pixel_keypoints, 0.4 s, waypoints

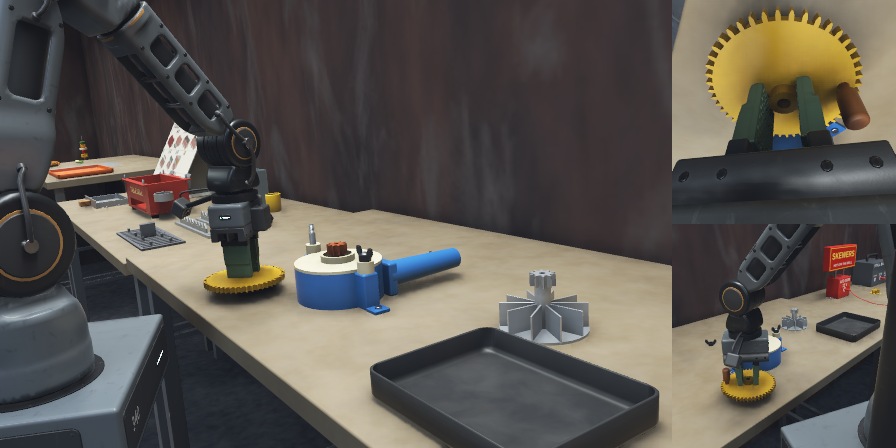R -142 66 948, 9 98 19, 20 -21 96, 24. Base. Camera 279, -8 -98 -20

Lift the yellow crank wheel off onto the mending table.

R399468503405585515411579491 B500500500
